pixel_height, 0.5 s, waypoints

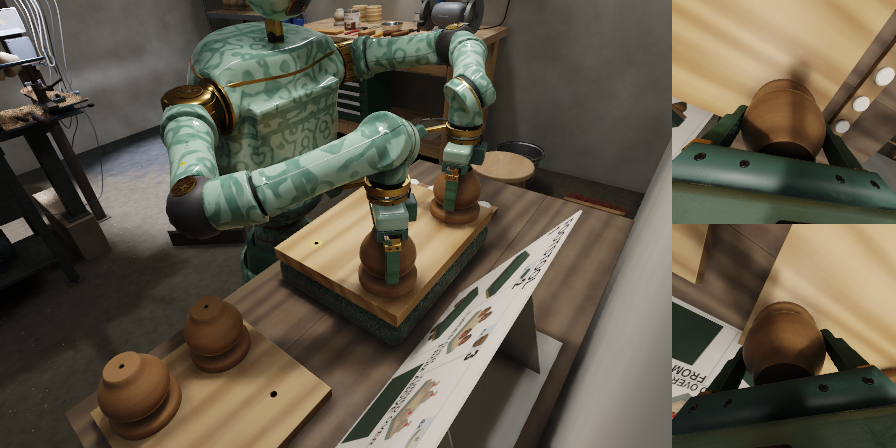R 57 438 510, 0 100 0, -5 0 100, 97. L 223 441 706, -1 100 1, 45 0 89, 96. Base. Camera 568, -4 58 81, 100 7 0

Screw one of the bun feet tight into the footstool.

R386254129500500500513 L455191126500500500514 B500500500
